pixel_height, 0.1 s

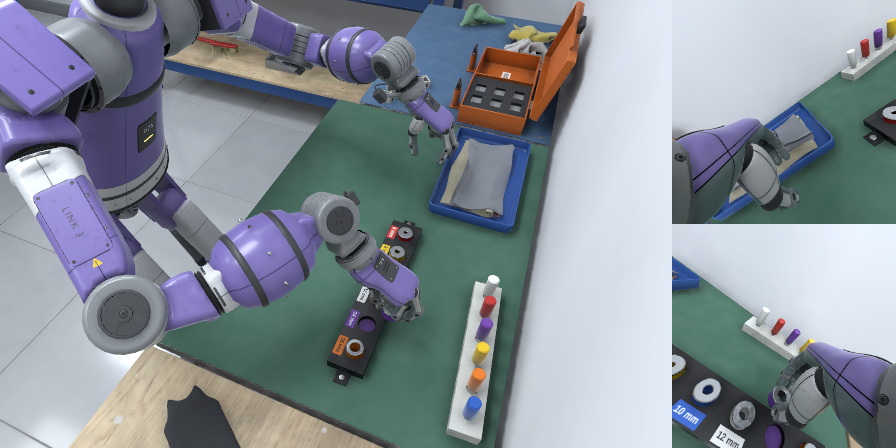R 93 674 436, 0 100 0, 92 0 -39, 23, tips 15 29 124, 23 68 125, 6 67 125, -10 43 56. L 205 648 823, 0 100 -1, -92 0 39, 42, tips 15 -19 124, 23 -76 126, 6 -75 125, -10 -40 66. Base. Camera 731, 0 73 68, 100 0 0

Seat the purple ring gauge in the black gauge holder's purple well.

R377309057500500501486t501512497i499494499m500495498r500499501 L427153083500500500499t500501500i500500500m500500500r500500500 B500500500
